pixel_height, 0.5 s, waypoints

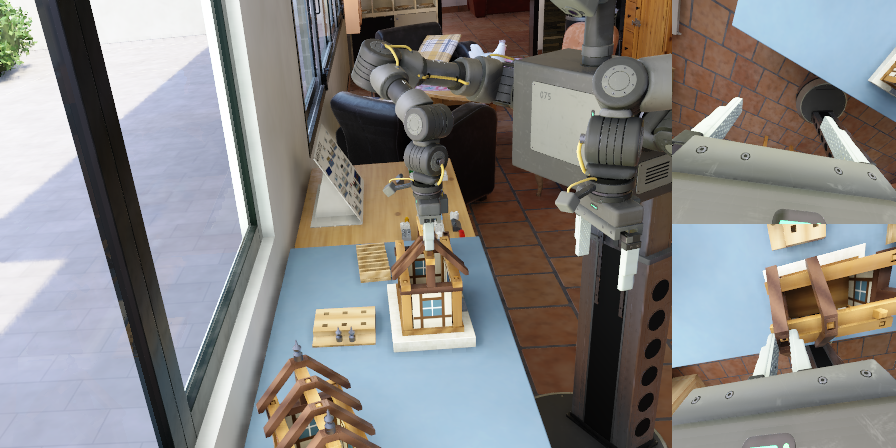R 148 703 1360, -1 100 0, 1 0 100, 17. L 378 545 927, 0 100 0, -21 0 98, 110. Base. Camera 978, -4 42 91, 100 10 0

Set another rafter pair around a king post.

R428247260500500500483 L602263433 B500500500
